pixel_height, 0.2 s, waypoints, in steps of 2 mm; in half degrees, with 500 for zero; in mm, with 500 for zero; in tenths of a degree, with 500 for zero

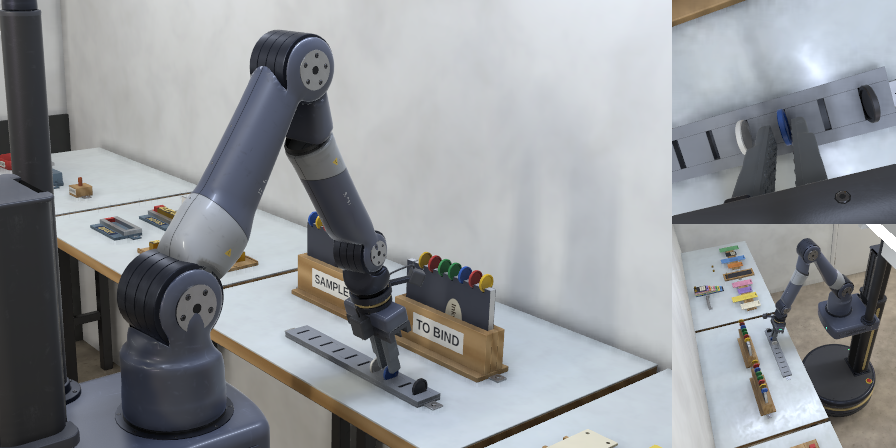R 97 707 1565, 24 95 19, 62 0 -79, 16. Base. Camera 1569, 0 28 96, 100 -1 0

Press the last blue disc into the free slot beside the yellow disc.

R388365427500500500500 B500500500
